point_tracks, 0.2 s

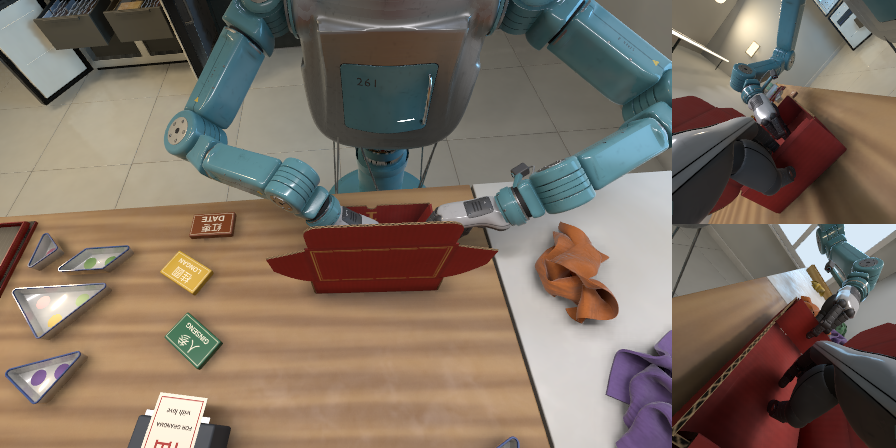R 46 63 686, 5 68 73, 100 2 -9, 11, tips 15 29 123, 15 66 124, 7 44 67. L 190 36 652, -22 60 76, 97 12 19, 0, tips 15 -42 122, 15 -67 124, 7 -46 61. Base. Camera 633, -7 -53 -84
0: (358.3, 212.7, 0.598)
1: (350.5, 254.5, 0.688)
2: (366.1, 255.0, 0.685)
3: (0.015, 0.029, 0.123)
4: (0.015, 0.066, 0.124)
5: (0.007, 0.044, 0.067)
10: (468.6, 200.6, 0.560)
11: (440.3, 242.6, 0.653)
12: (430.7, 241.4, 0.650)
13: (0.015, -0.042, 0.122)
14: (0.015, -0.067, 0.124)
15: (0.007, -0.046, 0.061)
base: (0.000, 0.000, 0.000)

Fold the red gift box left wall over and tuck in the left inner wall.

0: (357.5, 218.2, 0.610)
1: (349.9, 257.7, 0.700)
2: (363.6, 258.2, 0.698)
3: (0.016, 0.031, 0.123)
4: (0.016, 0.063, 0.124)
10: (459.8, 208.4, 0.574)
11: (438.1, 248.1, 0.669)
12: (428.3, 247.4, 0.667)
13: (0.017, -0.051, 0.119)
14: (0.018, -0.053, 0.121)
15: (0.007, -0.044, 0.063)
